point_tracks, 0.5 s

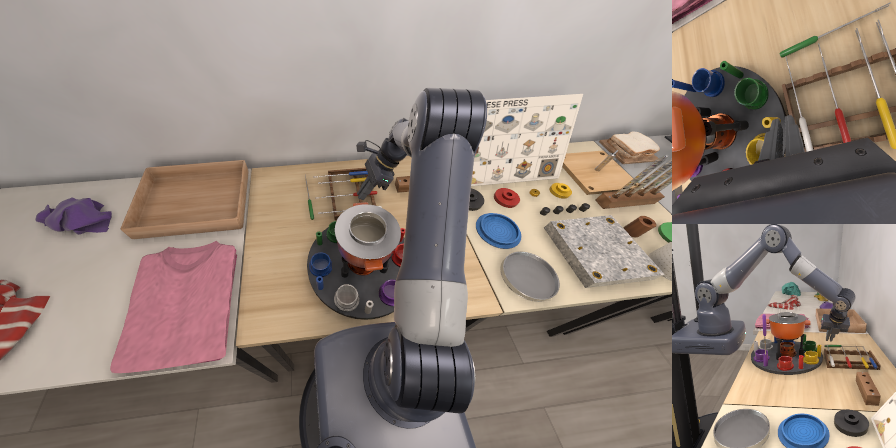R 84 -95 865, -46 65 61, -14 -73 67, 7. Base. Head -7 54. Camera 765, 0 -58 -81
0: (382.2, 163.9, 0.792)
1: (362.0, 196.1, 0.856)
2: (360.2, 190.5, 0.874)
base: (0.000, 0.000, 0.000)
head: (-0.120, 0.950)

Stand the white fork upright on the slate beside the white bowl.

0: (381.8, 177.3, 0.872)
1: (357.8, 203.9, 0.920)
2: (356.3, 198.6, 0.941)
